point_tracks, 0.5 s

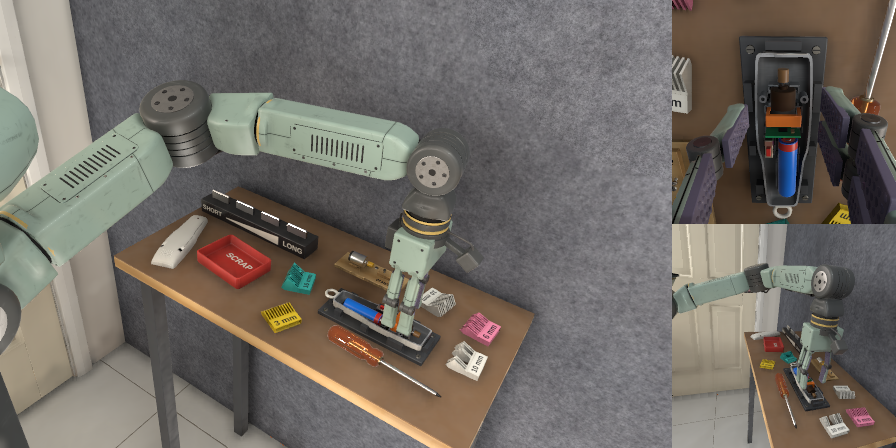R 107 126 822, -9 83 54, -53 42 -74, 52. Camera 1406, 9 -83 -55
0: (420.1, 241.7, 0.757)
1: (416.1, 294.6, 0.849)
2: (395.4, 320.1, 0.796)

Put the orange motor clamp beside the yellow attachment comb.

0: (418.7, 246.6, 0.762)
1: (413.0, 301.2, 0.848)
2: (396.6, 321.3, 0.806)
